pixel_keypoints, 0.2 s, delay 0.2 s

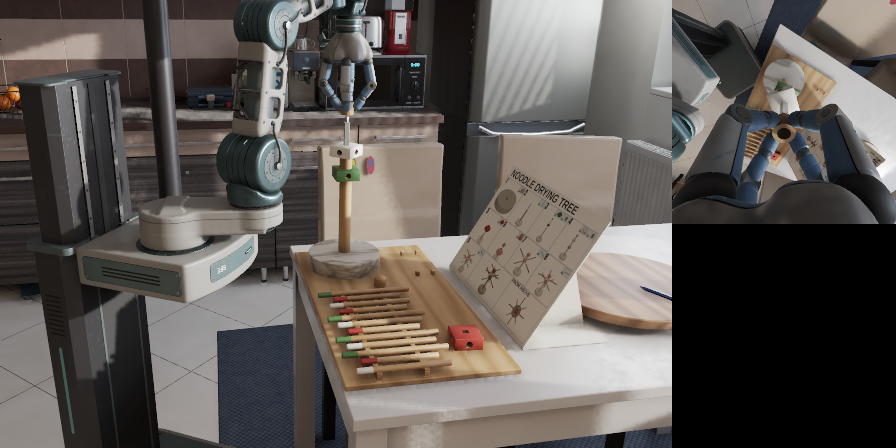R 26 -283 1573, -1 94 34, 99 5 -9, 23, tips 0 -21 157, 21 0 157, 0 22 157, -22 0 157. Base. Camera 1439, 1 -94 -34

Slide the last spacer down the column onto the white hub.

R511246502504325502516325503t500513494i481500490m500479489r521500489 B500500500
